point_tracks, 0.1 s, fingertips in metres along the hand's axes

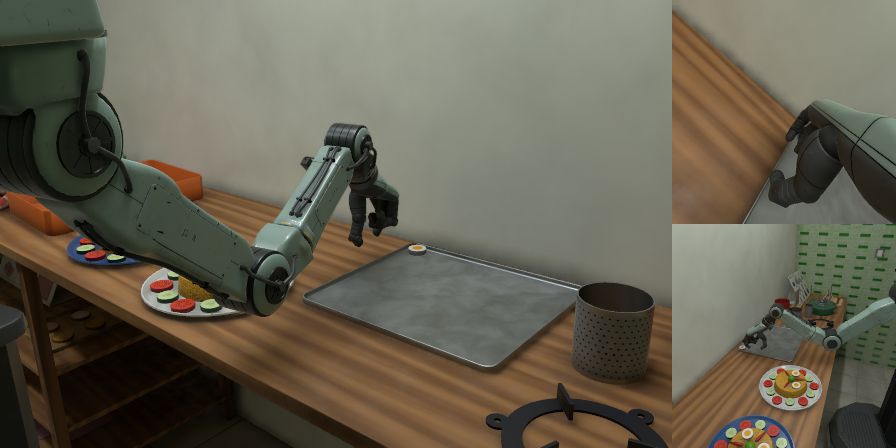R 67 30 1393, -2 94 34, 54 -28 80, 36, tips 20 18 137, 20 95 139, 8 52 89, -13 48 80. Base. Camera 547, -4 -94 -33
0: (369.0, 182.7, 1.352)
1: (360.1, 241.3, 1.371)
2: (373.4, 233.4, 1.416)
3 thumb: (0.020, 0.018, 0.137)
4 index: (0.020, 0.095, 0.139)
5 middle: (0.008, 0.052, 0.089)
6 ring: (-0.013, 0.048, 0.080)
base: (0.000, 0.000, 0.000)

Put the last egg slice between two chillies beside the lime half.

0: (388.8, 180.7, 1.372)
1: (381.6, 238.7, 1.391)
2: (393.2, 230.4, 1.437)
3 thumb: (0.019, 0.018, 0.137)
4 index: (0.020, 0.095, 0.138)
6 ring: (-0.013, 0.048, 0.079)
